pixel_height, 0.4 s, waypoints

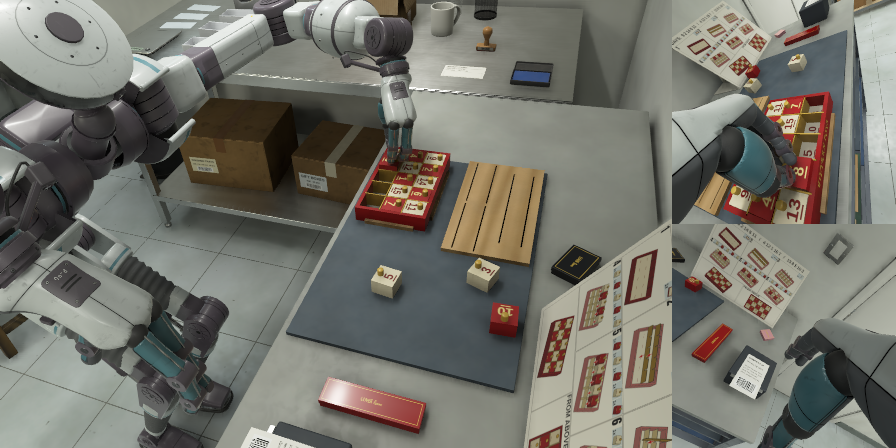R -258 482 345, -1 100 0, 93 1 -36, 119, tips 21 -14 152, 30 130 154, 6 130 155. L 69 688 1040, -4 100 -1, -24 0 97, 0, tips 22 -47 153, 34 -67 154, 9 -67 155. Base. Camera 765, -6 65 76, 100 9 0

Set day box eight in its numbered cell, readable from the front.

Rt500500500 L394155067t500495499i499501500m499504498 B500500500
